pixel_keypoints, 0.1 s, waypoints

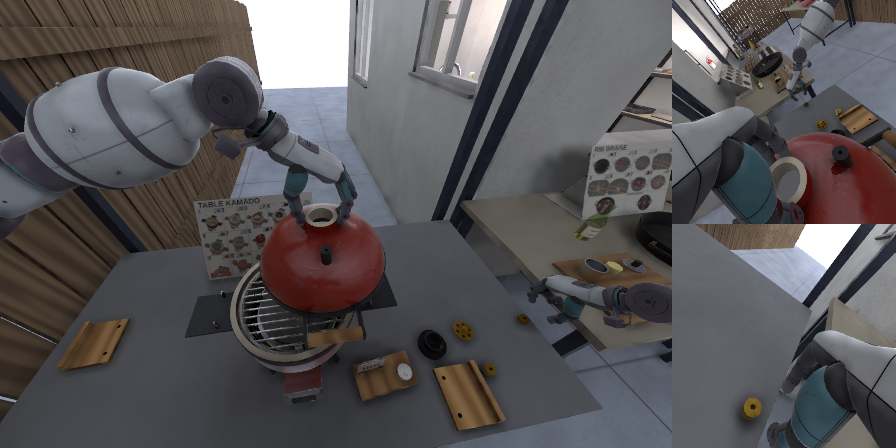R 640 260 692, 0 75 66, -21 -65 73, 27, tips 21 25 153, 22 91 155, 9 54 93. L -32 -20 465, 0 74 67, -99 11 -12, 59, tips 21 -18 154, 35 -97 155, 9 -97 155. Base. Head 12 41. Camera 732, 0 -75 -66

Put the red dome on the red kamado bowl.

R731591497713636492697612502t500500500i500500500m500499499 L455411419445499431478493431t505449484i497527494m499525492 B500500500 E499500
